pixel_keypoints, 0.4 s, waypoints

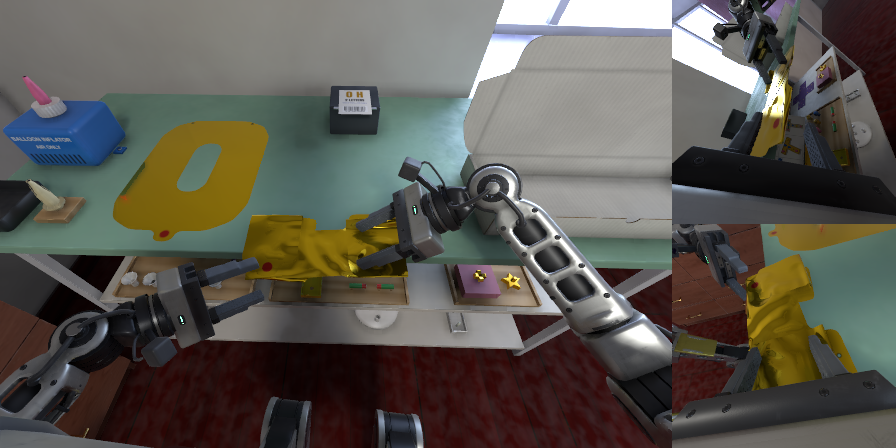R 49 33 478, -77 39 51, 3 -78 63, 67. L -134 93 449, 84 -26 47, -1 86 50, 58. Base. Camera 405, 0 -64 -77

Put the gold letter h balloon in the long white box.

R593486503529559505527501499 L366602549444583534440538551 B500500500
